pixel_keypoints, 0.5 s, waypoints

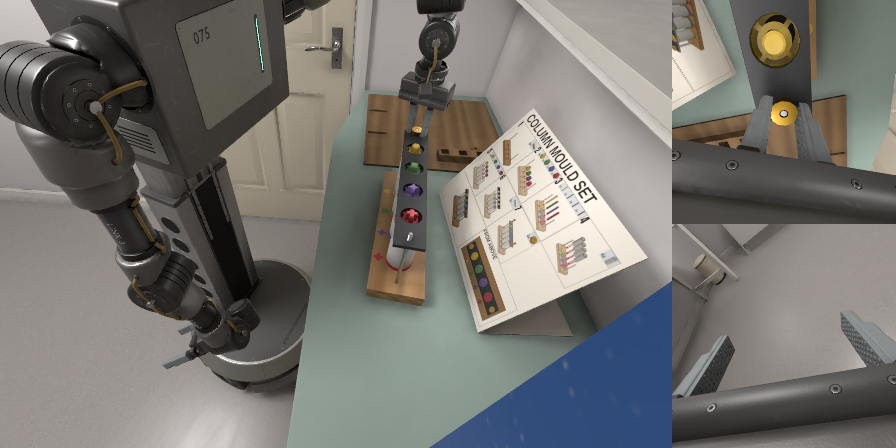R -438 336 896, -91 42 9, -11 -42 90, 110. L 200 -233 800, -2 67 74, -85 -40 33, 24. Base. Camera 1487, 2 -67 -74

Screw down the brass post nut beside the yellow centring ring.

R379655500 L591285500571349510588365490 B500500500
